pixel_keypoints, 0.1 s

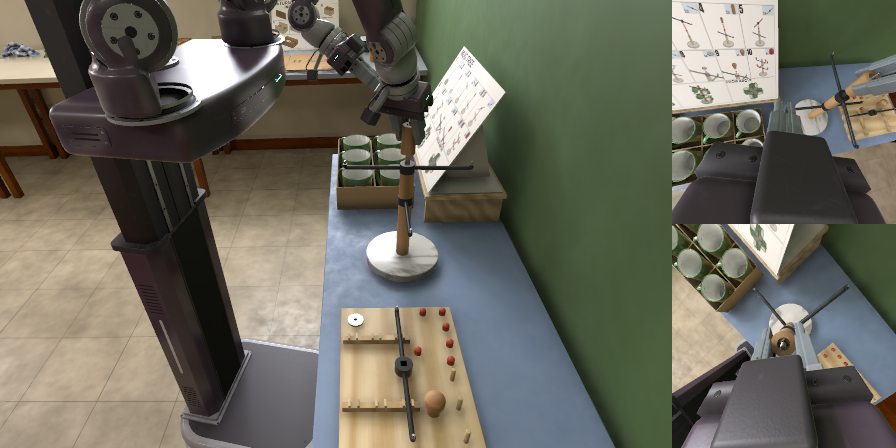R 150 -181 858, 28 51 81, 83 30 -47, 31. L 97 -324 987, 76 64 14, -32 56 -76, 4. Base. Camera 686, -4 -81 -58

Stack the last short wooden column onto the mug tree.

R564314515564375509581382517 L502238500539295497543288502 B500500500
